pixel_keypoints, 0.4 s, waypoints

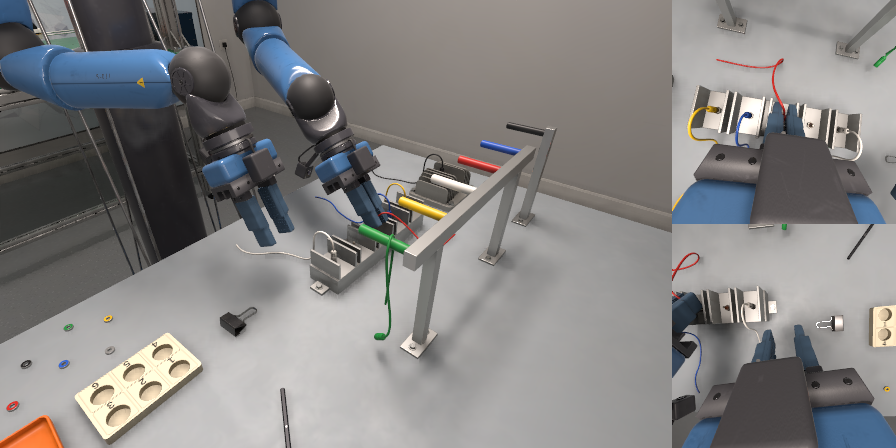R -89 10 558, 38 88 30, -56 47 -68, 30. L 66 -9 644, 48 87 10, -65 43 -62, 8. Base. Camera 424, -1 -83 -56

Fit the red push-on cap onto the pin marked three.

R401395500 L503396505531495515538488507 B500500500
